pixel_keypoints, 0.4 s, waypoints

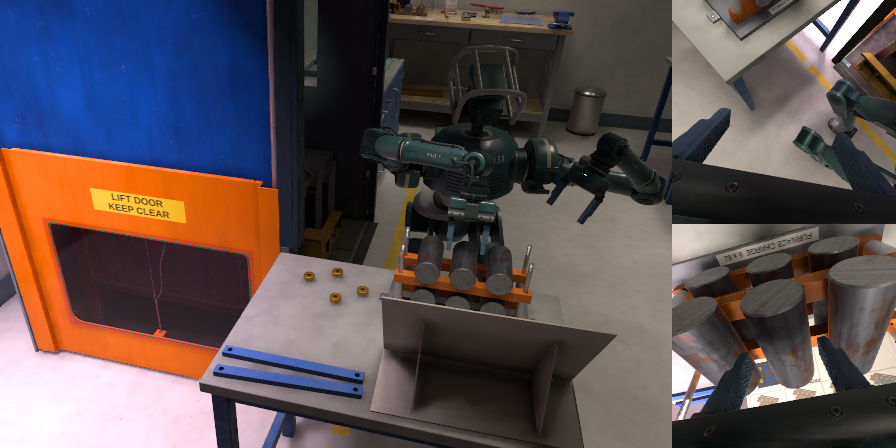R 322 59 1370, -11 98 14, 97 14 -20, 70. L 649 -40 1557, -50 83 23, -39 -46 80, 110. Base. Camera 1621, 3 -87 -49

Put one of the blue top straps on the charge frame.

R642404462616475463653483463 L763371467 B500500500
